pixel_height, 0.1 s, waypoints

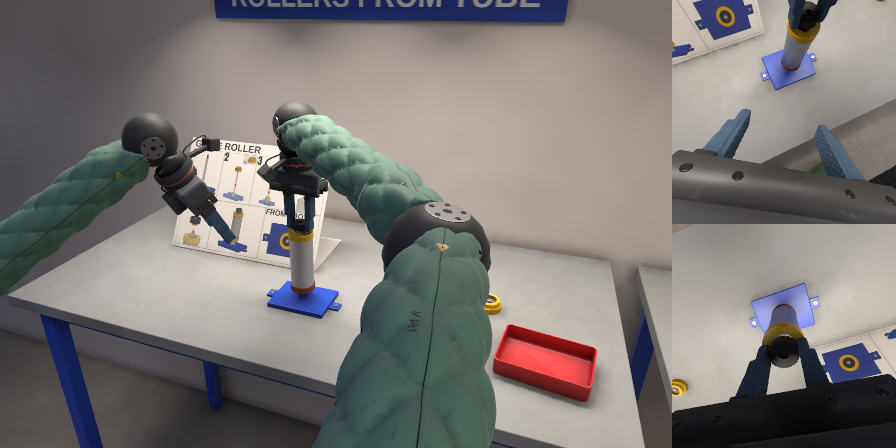R -78 441 957, 0 100 0, -89 0 45, 33. L -224 407 867, 39 88 25, 54 0 -84, 78. Base. Camera 633, 0 42 91, 100 1 0

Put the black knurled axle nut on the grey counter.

R299223191500446500490 L218226226500500500500 B499500500
